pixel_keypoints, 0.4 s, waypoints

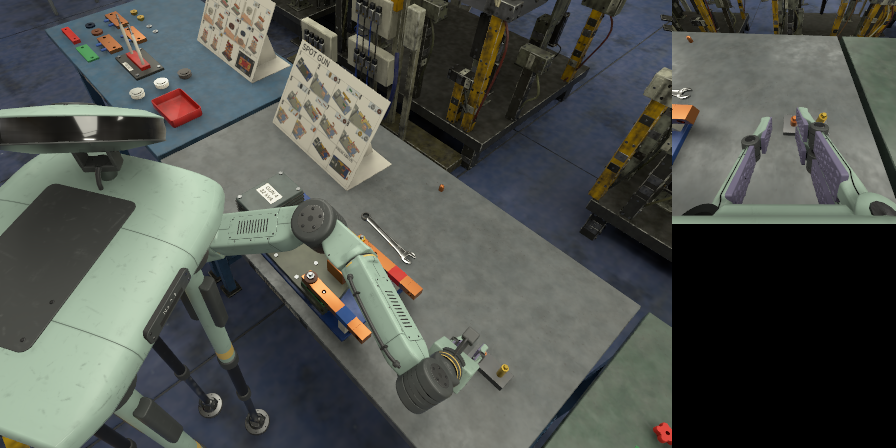R 278 259 912, 55 -1 83, 69 57 -45, 30. Base. Camera 1005, 0 -62 -79

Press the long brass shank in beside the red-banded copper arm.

R612707500621670500641695501 B507435501
